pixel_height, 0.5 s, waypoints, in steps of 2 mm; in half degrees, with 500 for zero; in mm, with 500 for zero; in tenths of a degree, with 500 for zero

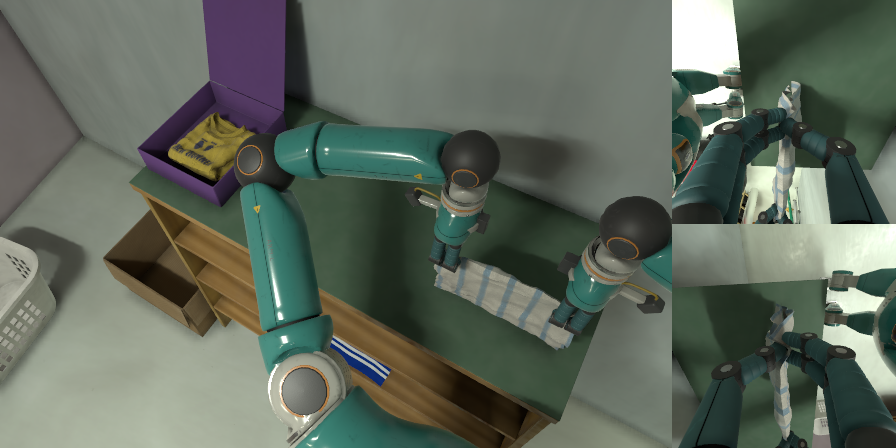R 305 746 323, -1 100 1, -54 0 -84, 0, tips 0 -5 143, 12 6 144, -12 7 145. L 145 745 427, 2 100 -1, 54 0 84, 0, tips 0 4 142, 12 -5 144, -12 -5 144. Base. Camera 1758, -5 83 55, 100 6 0

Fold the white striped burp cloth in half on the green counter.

R566316514500501500500t500522486i500483491m500482491 L446257515500500500501t500479486i500517491m500517491 B500500500
